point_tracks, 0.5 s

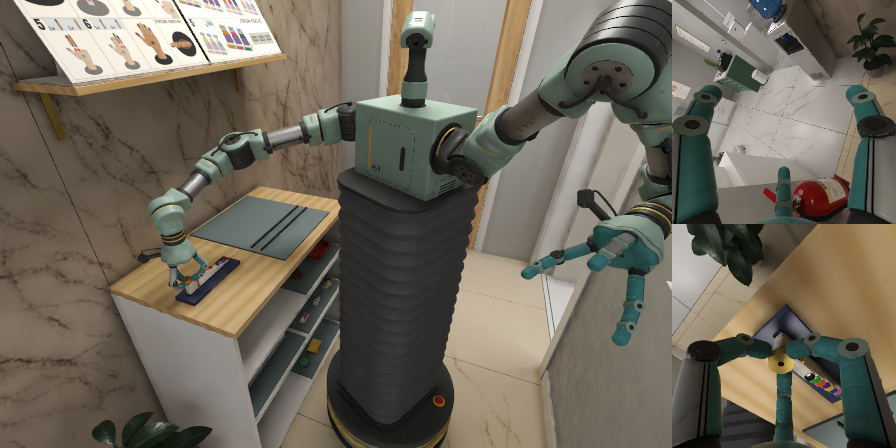R -450 174 1036, 1 86 51, 10 -51 85, 25, tips 0 -23 132, 16 2 130, -19 11 132. L 354 97 498, -78 60 -19, -36 -19 91, 142, tips 0 82 147, 71 -41 147, -71 -41 147. Base. Camera 732, -1 -86 -51
0: (176.4, 248.0, 0.974)
1: (182.5, 285.7, 1.016)
2: (189.6, 275.9, 1.055)
3: (0.000, -0.023, 0.132)
4: (0.016, 0.002, 0.130)
5: (-0.019, 0.011, 0.132)
10: (629.3, 239.3, 0.521)
11: (529.2, 271.9, 0.572)
12: (644.7, 313.4, 0.424)
13: (0.000, 0.082, 0.147)
14: (0.071, -0.041, 0.147)
15: (-0.071, -0.041, 0.147)
base: (0.000, 0.000, 0.000)

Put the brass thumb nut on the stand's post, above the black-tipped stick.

0: (176.6, 248.1, 0.971)
1: (190.2, 282.3, 1.027)
2: (182.8, 279.5, 1.038)
4: (0.010, 0.000, 0.125)
5: (-0.019, 0.011, 0.131)
10: (629.8, 239.5, 0.521)
11: (529.6, 272.0, 0.572)
12: (645.3, 313.6, 0.424)
